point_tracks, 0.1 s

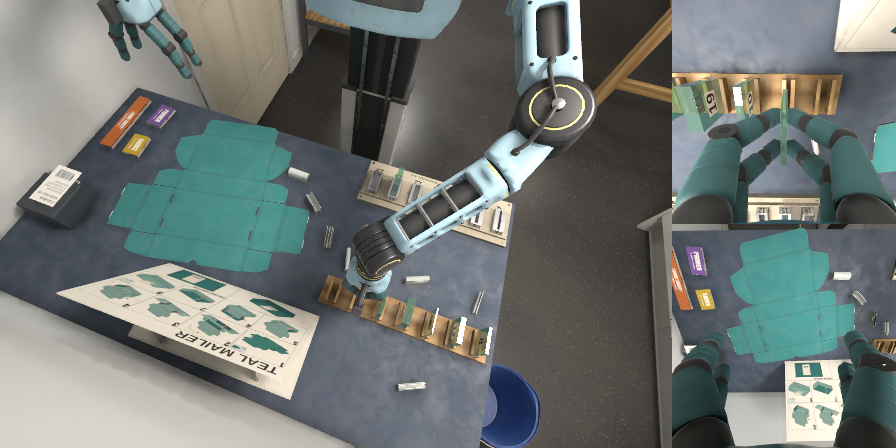R -332 -316 612, -1 43 90, 94 32 -14, 112, tips 19 -66 131, 19 66 131, -19 66 131, -19 -66 131. L 63 138 722, -2 44 90, -94 -32 14, 0, tips 19 8 130, 19 -8 130, -19 -8 131, -19 8 131. Base. Camera 830, 2 -43 -90
0: (121.9, -14.1, 0.504)
1: (128.9, 46.8, 0.621)
2: (189.2, 64.2, 0.603)
3: (0.019, -0.066, 0.131)
4: (0.019, 0.066, 0.131)
5: (-0.019, 0.066, 0.131)
6: (-0.019, -0.066, 0.131)
10: (369.7, 267.9, 0.615)
11: (359.3, 283.4, 0.724)
12: (367.8, 286.5, 0.721)
13: (0.019, 0.008, 0.130)
14: (0.019, -0.008, 0.130)
15: (-0.019, -0.008, 0.131)
16: (-0.019, 0.008, 0.131)
base: (0.000, 0.000, 0.000)

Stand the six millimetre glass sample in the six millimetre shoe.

0: (122.2, -14.2, 0.504)
1: (129.0, 46.7, 0.621)
2: (189.4, 64.2, 0.603)
10: (392.5, 248.5, 0.597)
11: (378.3, 267.0, 0.707)
12: (387.1, 270.2, 0.704)
13: (0.019, -0.008, 0.121)
14: (0.019, 0.019, 0.114)
15: (-0.019, 0.019, 0.114)
16: (-0.019, -0.018, 0.114)
